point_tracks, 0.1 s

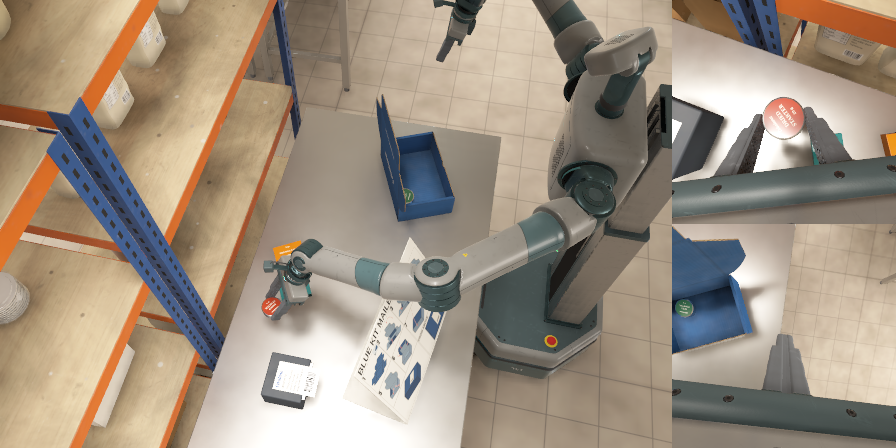R 321 -510 1810, -20 45 87, 24 -84 49, 0. L -176 230 1666, -41 58 70, -28 -82 51, 57. Base. Camera 1626, -5 -51 -86
0: (455.1, 26.8, 1.706)
1: (439.7, 58.1, 1.805)
2: (440.7, 53.5, 1.815)
10: (287.8, 283.3, 1.581)
11: (269.4, 292.9, 1.685)
12: (275.6, 317.1, 1.646)
base: (0.000, 0.000, 0.000)

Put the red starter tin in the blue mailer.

0: (455.1, 26.7, 1.706)
1: (439.7, 58.0, 1.806)
2: (440.7, 53.5, 1.815)
10: (298.3, 259.4, 1.552)
11: (279.7, 271.8, 1.654)
12: (285.1, 292.9, 1.621)
